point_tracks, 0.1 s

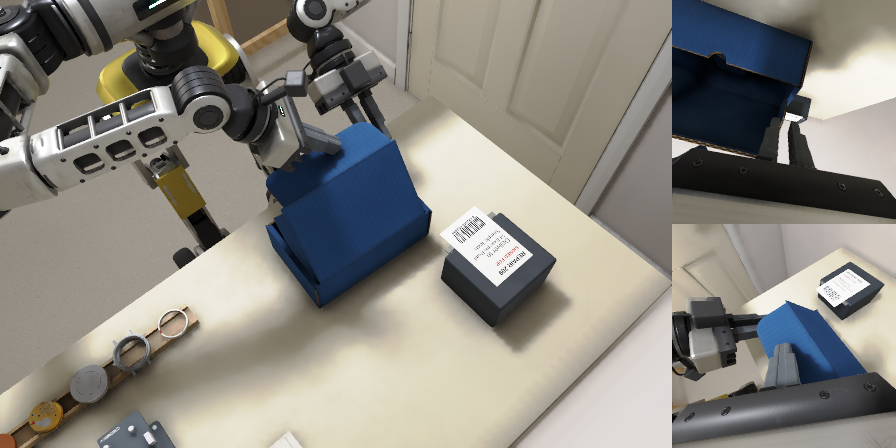R -8 -113 805, 72 15 68, 30 81 -50, 0. L 65 -133 875, 50 86 10, 80 -50 32, 13. Camera 1682, -6 -51 -86
0: (261.4, 119.8, 0.723)
1: (327.4, 138.1, 0.810)
2: (331.5, 148.5, 0.800)
10: (338.0, 68.1, 0.863)
11: (385.2, 132.2, 0.880)
12: (368.4, 142.0, 0.869)

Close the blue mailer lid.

0: (261.7, 120.6, 0.723)
1: (327.6, 139.0, 0.810)
2: (331.7, 149.4, 0.800)
10: (361.8, 56.8, 0.856)
11: (395.5, 129.3, 0.883)
12: (378.1, 136.0, 0.870)
